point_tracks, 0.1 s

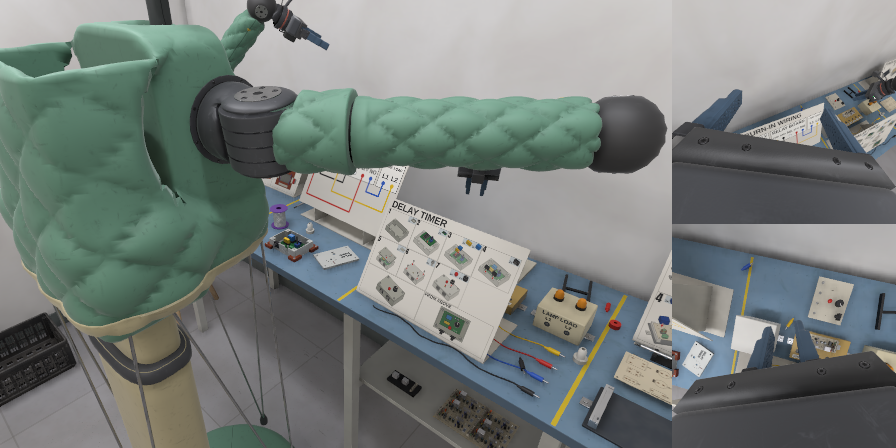R 411 -100 1312, 13 60 79, 96 14 -26, 29. L -49 -585 1421, 83 31 46, 23 55 -80, 110. Base. Camera 840, -1 -87 -49
0: (479.4, 160.4, 1.217)
1: (465.6, 188.2, 1.319)
2: (482.8, 190.2, 1.306)
10: (286.7, 20.5, 1.366)
11: (324.2, 44.8, 1.369)
12: (315.8, 35.8, 1.473)
base: (0.000, 0.000, 0.000)

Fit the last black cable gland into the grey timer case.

0: (495.7, 167.4, 1.205)
1: (482.0, 195.3, 1.306)
2: (499.5, 197.9, 1.290)
10: (286.8, 20.3, 1.365)
11: (324.2, 44.6, 1.368)
12: (315.8, 35.6, 1.472)
